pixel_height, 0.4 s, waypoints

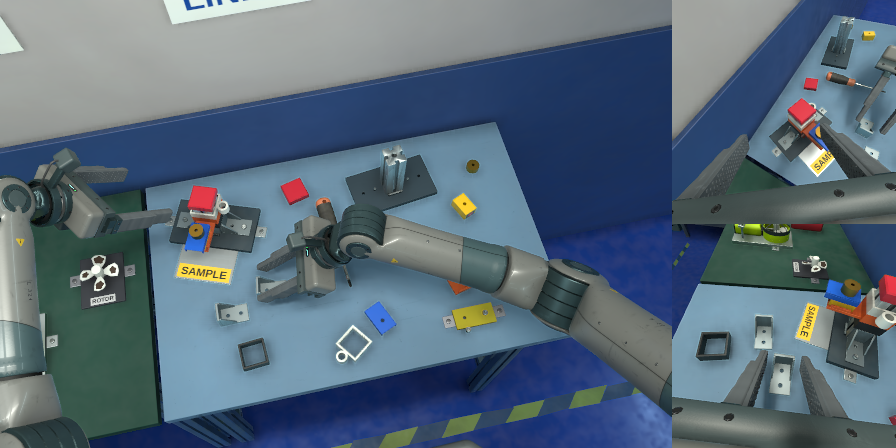R -159 1072 397, -68 73 -5, -7 0 100, 49. L -359 925 503, 44 77 47, 73 0 -68, 108. Base. Camera 1123, -3 90 43, 100 3 0

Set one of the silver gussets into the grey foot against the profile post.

R267286021500500500500 L140194198 B500500500
